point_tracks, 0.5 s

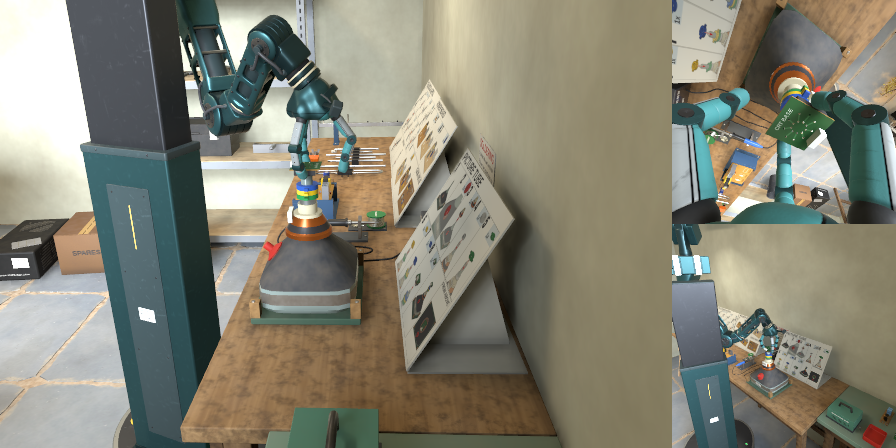R -38 -111 1131, 3 94 35, -100 1 5, 72, tips 0 -50 152, 36 21 153, -35 20 153. Base. Camera 1332, -3 -93 -36
0: (312.4, 100.6, 1.089)
1: (339.2, 164.2, 1.129)
2: (290.8, 164.9, 1.133)
3: (0.000, -0.050, 0.152)
4: (0.036, 0.021, 0.153)
5: (-0.035, 0.020, 0.153)
base: (0.000, 0.000, 0.000)

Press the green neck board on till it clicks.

0: (311.8, 93.3, 1.085)
1: (338.5, 157.4, 1.125)
2: (290.5, 158.2, 1.129)
3: (0.000, -0.046, 0.152)
4: (0.037, 0.021, 0.153)
5: (-0.035, 0.021, 0.153)
